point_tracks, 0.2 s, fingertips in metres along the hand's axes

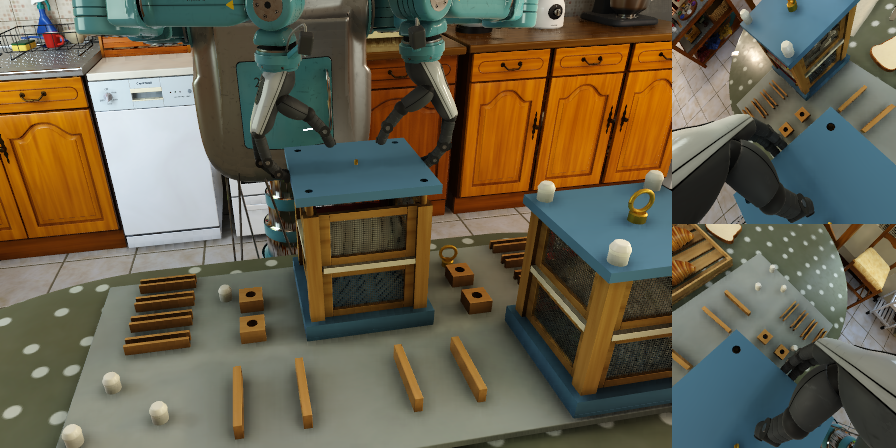R -47 -102 829, 59 67 45, -79 59 17, 70, tips 15 4 124, 21 89 125, 4 89 125. L 109 -117 847, -51 80 32, -84 -40 -36, 69, tips 15 -4 125, 21 -88 126, 4 -88 125. Base. Camera 591, -3 -88 -48
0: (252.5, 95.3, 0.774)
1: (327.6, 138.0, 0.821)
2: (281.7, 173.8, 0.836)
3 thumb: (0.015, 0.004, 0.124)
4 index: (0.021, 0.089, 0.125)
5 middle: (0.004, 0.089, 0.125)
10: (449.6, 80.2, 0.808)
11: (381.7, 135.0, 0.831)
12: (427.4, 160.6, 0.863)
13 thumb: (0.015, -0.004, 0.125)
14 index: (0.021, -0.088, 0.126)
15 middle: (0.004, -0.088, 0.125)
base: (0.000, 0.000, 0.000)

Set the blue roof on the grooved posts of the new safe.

0: (256.5, 97.5, 0.778)
1: (328.4, 141.2, 0.825)
2: (290.9, 171.9, 0.838)
4 index: (0.021, 0.078, 0.125)
5 middle: (0.004, 0.079, 0.124)
10: (445.7, 83.7, 0.810)
11: (380.6, 138.9, 0.834)
12: (418.4, 161.3, 0.862)
13 thumb: (0.016, -0.004, 0.125)
14 index: (0.021, -0.078, 0.125)
15 middle: (0.004, -0.079, 0.124)
